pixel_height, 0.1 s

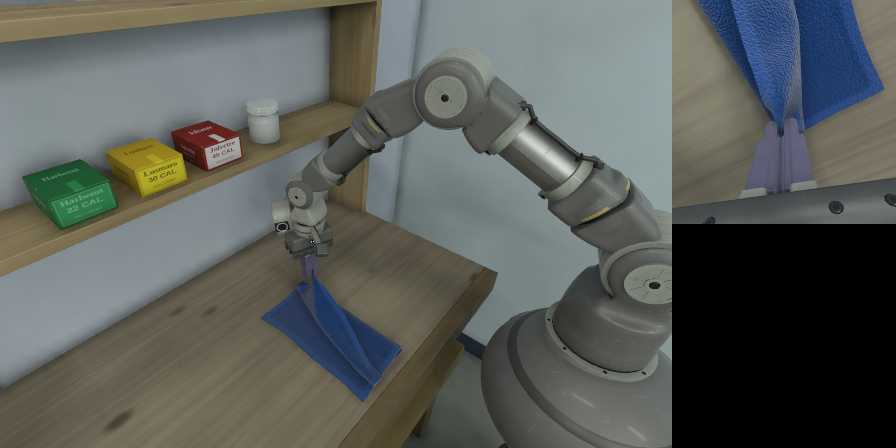R -48 610 670, 1 100 0, -85 1 -52, 4. Camera 703, 1 58 82, 100 -2 0

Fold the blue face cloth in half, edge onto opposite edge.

R291279083499476500498
